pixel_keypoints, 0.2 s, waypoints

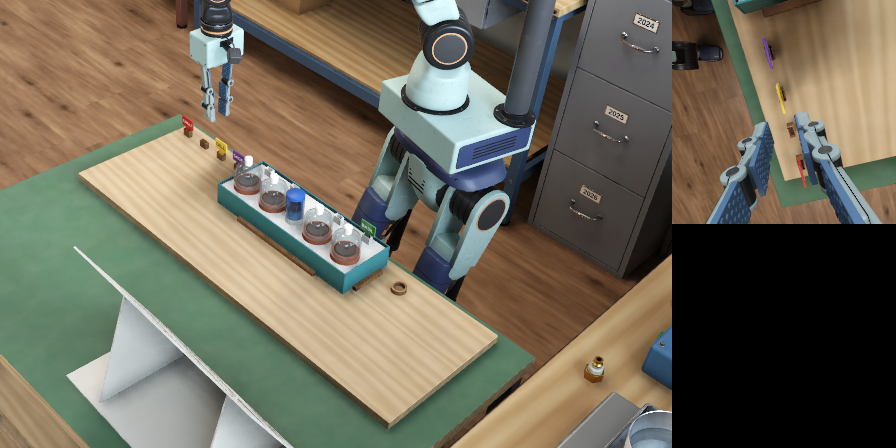R -251 -244 1991, -8 77 63, -70 41 -59, 26. Base. Camera 1230, 9 -77 -63

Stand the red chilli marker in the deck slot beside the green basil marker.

R365244518373313517356322517 B500500500
